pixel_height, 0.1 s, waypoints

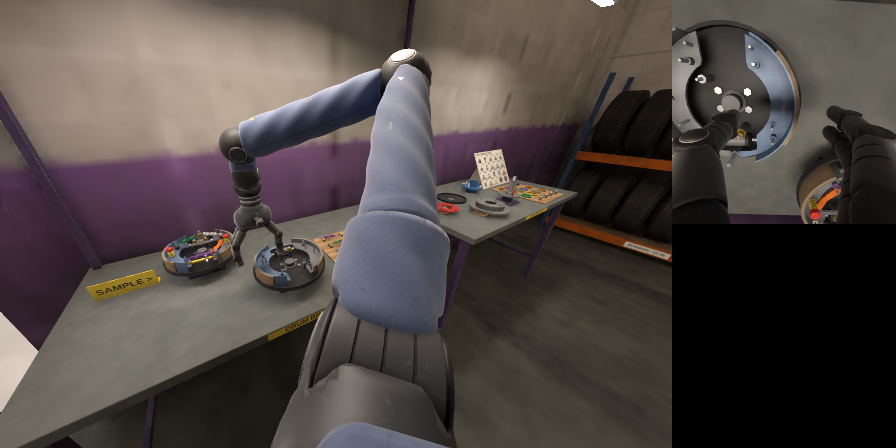R -259 432 635, 0 100 -1, -87 0 -50, 115, tips 0 -70 181, 15 67 182, -15 67 182. Base. Head -76 27. Camera 577, 0 46 89, 100 0 0

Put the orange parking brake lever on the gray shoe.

R259251145501499500538t500479496i500523496m500523496 B500500500 E503501
